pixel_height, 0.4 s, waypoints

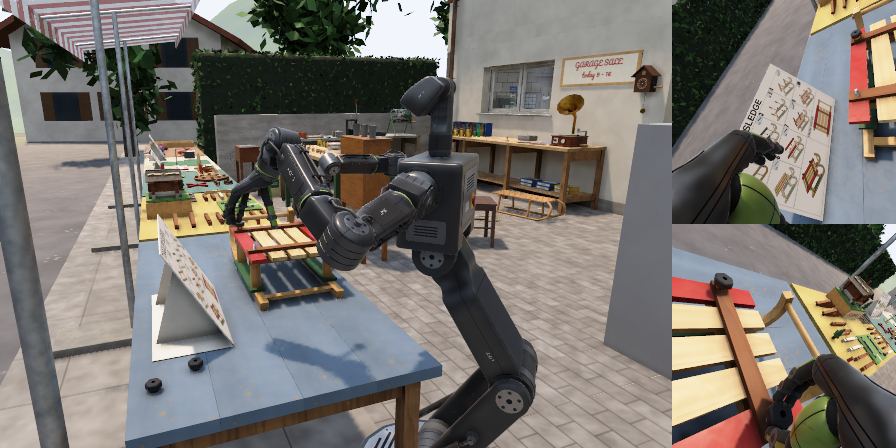R -123 403 1681, -1 100 1, -87 -1 49, 24, tips 15 26 124, 24 64 126, 7 65 125, -10 42 56, -22 42 51. L -200 281 1101, 0 100 0, 87 0 -50, 96, tips 15 12 123, 21 -106 124, 4 -106 125, -13 -107 122, -28 -104 102. Base. Camera 592, 0 25 97, 100 0 0

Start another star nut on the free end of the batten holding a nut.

R303215186500500500485t503531488i497483494m499485493r500501499l500500500 L254221311500500501500 B500500500
